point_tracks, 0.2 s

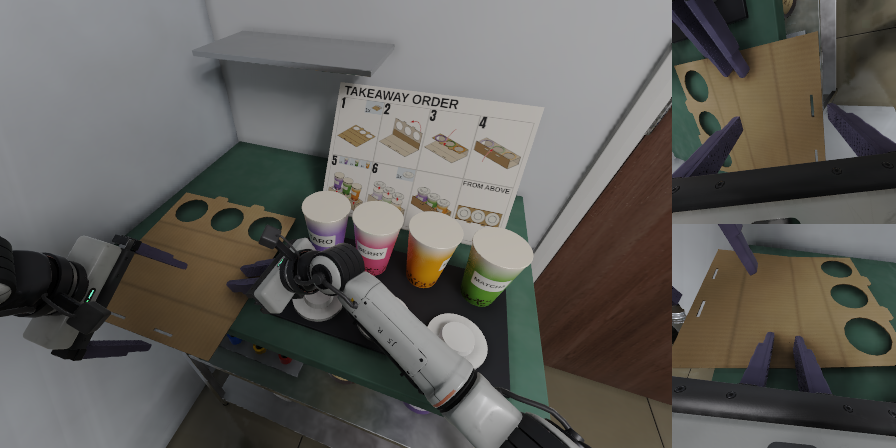R -186 107 600, -73 17 66, 44 -62 65, 30. L -299 134 516, 15 35 93, -29 91 -30, 128. Base. Head 14 44. Camera 508, 0 -73 -69
0: (277.0, 273.7, 0.521)
1: (231.9, 287.0, 0.584)
2: (248.3, 268.4, 0.616)
10: (96.5, 292.6, 0.405)
11: (137.5, 347.4, 0.494)
12: (177.6, 260.8, 0.538)
base: (0.000, 0.000, 0.000)
head: (0.237, 0.759)

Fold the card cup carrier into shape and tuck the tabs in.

0: (278.8, 278.7, 0.531)
1: (236.0, 293.1, 0.596)
2: (251.9, 274.6, 0.628)
10: (97.6, 291.1, 0.407)
11: (138.0, 346.2, 0.496)
12: (178.1, 260.1, 0.540)
head: (0.235, 0.758)
